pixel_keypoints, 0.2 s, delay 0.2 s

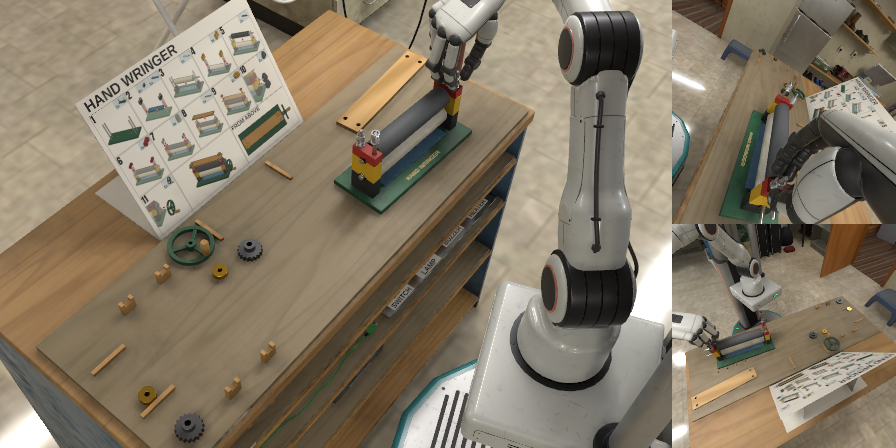R 242 -295 1533, -6 65 76, -83 39 -39, 19, tips 21 46 176, 34 87 178, 9 87 178, -14 58 86, -31 57 78. Camera 1172, 1 -63 -78

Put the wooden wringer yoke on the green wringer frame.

R625171486627245489601256486t500487500i500513500m500513500r500497505l500499505
